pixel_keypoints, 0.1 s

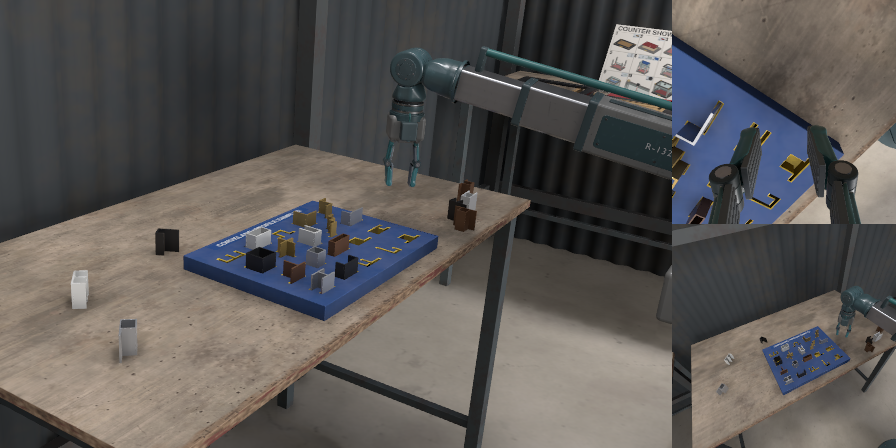R 132 -95 1655, -7 93 35, 99 4 9, 35. Base. Camera 1465, 6 -93 -36

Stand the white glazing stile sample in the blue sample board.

R595339529576420533602424525
